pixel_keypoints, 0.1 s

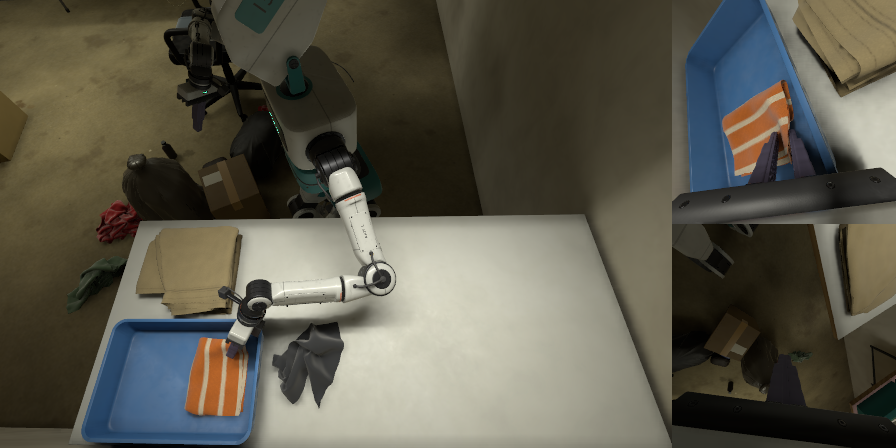R -470 -330 1177, -34 58 74, -55 51 -66, 0. L -291 357 987, -41 71 57, 21 -53 82, 20. Base. Camera 1869, -5 -48 -88

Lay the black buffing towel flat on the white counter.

R363309500365351503358356497 L408650497401674501394695494 B500500500
